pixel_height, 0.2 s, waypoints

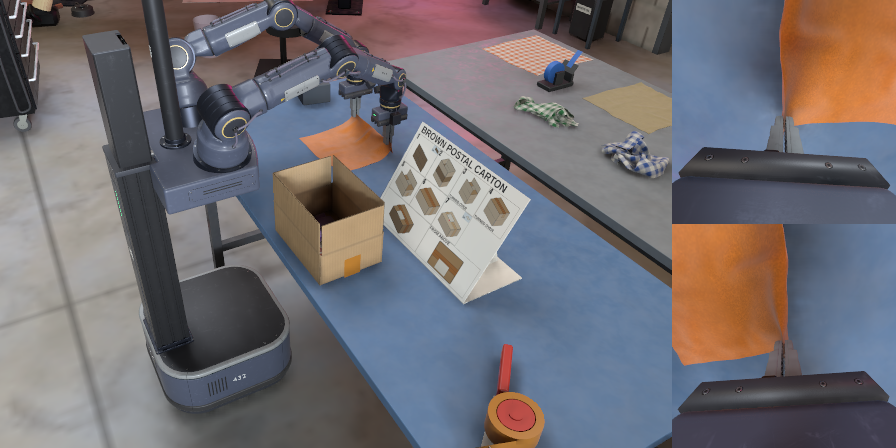R 179 1034 1797, 0 100 0, 88 0 48, 2. L 75 1033 1986, 0 100 0, -88 0 -47, 3. Base. Camera 1083, 0 61 79, 100 -1 0

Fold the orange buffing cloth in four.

R389140042500500500501 L356113042500500500501
